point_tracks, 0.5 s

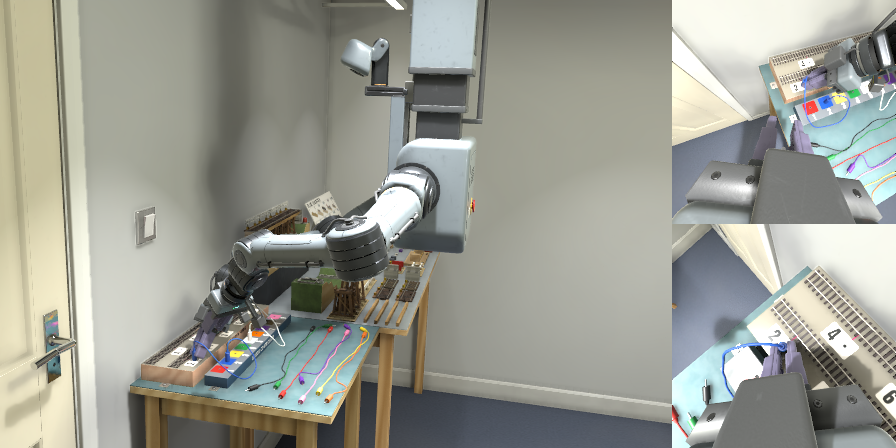R -363 338 1682, -37 90 -23, -72 -13 68, 10. L -290 238 1506, -48 65 58, 70 -12 71, 22. Base. Camera 735, 3 -98 -20
0: (216.2, 308.9, 1.710)
1: (200.5, 352.8, 1.672)
2: (193.9, 349.7, 1.693)
10: (231.8, 294.1, 1.436)
11: (219.5, 322.1, 1.521)
12: (204.5, 326.2, 1.491)
base: (0.000, 0.000, 0.000)

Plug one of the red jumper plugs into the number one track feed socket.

0: (216.3, 308.1, 1.711)
1: (202.0, 352.5, 1.669)
2: (192.8, 348.3, 1.699)
10: (232.3, 294.3, 1.437)
11: (219.8, 322.2, 1.522)
12: (204.8, 326.2, 1.492)
